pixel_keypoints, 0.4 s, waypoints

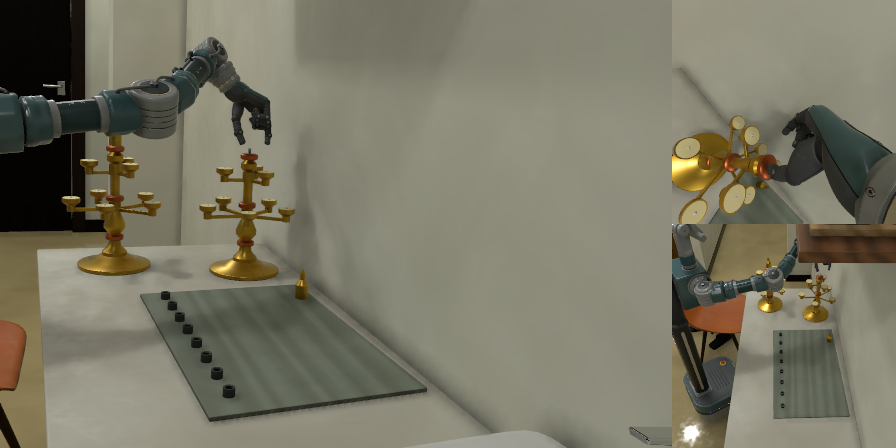R -196 -205 1744, 14 99 -9, 82 -6 56, 34, tips 15 13 124, 15 80 126, 6 43 72, -10 41 63, -22 40 57. Base. Camera 495, 7 -98 -20

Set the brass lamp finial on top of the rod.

R412298496407369495429370497t500500500i500500500m500501502r500499503l500500501 B500500500
